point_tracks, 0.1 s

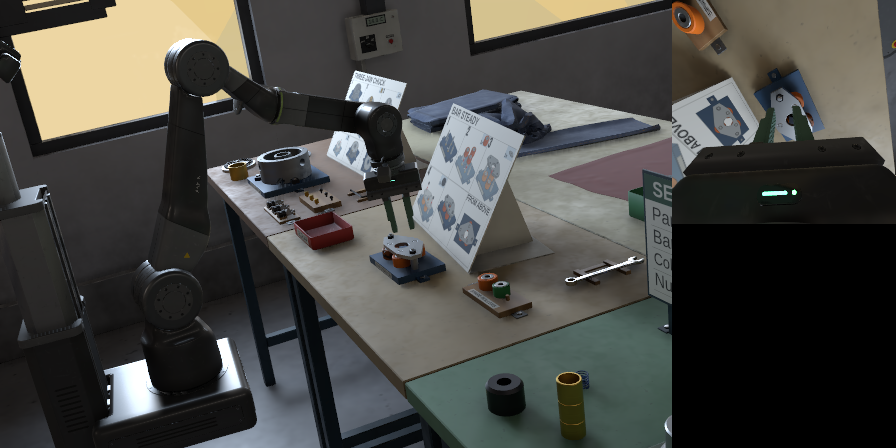R 138 0 1695, 24 90 36, -97 21 14, 24. Base. Camera 697, -17 -93 -33
0: (389.0, 169.6, 1.652)
1: (412.1, 221.0, 1.692)
2: (391.2, 225.4, 1.698)
base: (0.000, 0.000, 0.000)

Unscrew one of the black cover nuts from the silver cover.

0: (398.7, 169.7, 1.652)
1: (417.7, 223.8, 1.687)
2: (396.5, 225.9, 1.697)
